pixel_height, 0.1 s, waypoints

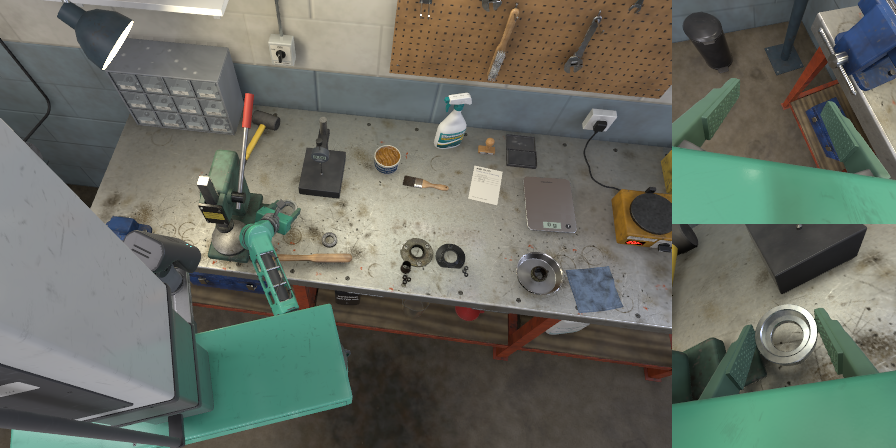R -191 1499 812, 32 58 75, 92 0 -39, 71. L -748 1438 411, -55 67 50, 67 0 74, 104. Base. Camera 1553, -1 90 45, 100 2 0

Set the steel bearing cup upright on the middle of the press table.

R287217073500503499490 L096315115 B500500500
